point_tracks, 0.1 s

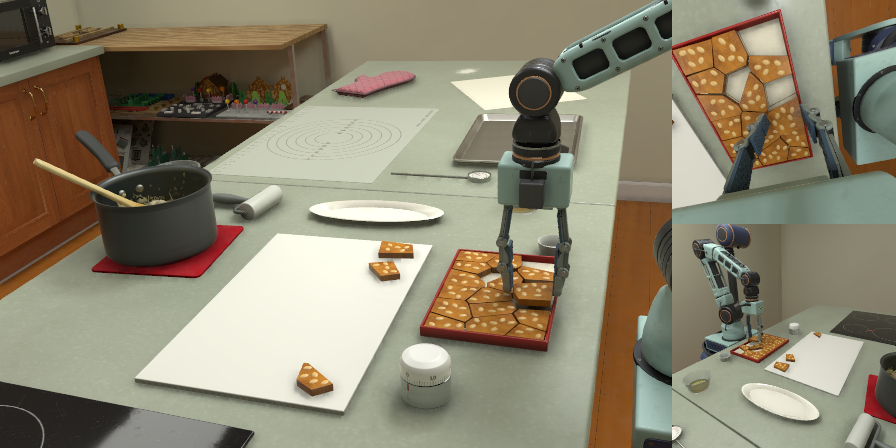R 286 77 1090, 8 92 39, 93 7 -35, 57. Base. Camera 574, -8 -92 -39
0: (533.8, 199.5, 1.043)
1: (504.8, 273.7, 1.104)
2: (559.1, 278.8, 1.077)
base: (0.000, 0.000, 0.000)

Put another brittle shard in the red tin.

0: (533.4, 200.6, 1.045)
1: (506.1, 274.8, 1.104)
2: (557.1, 279.5, 1.079)
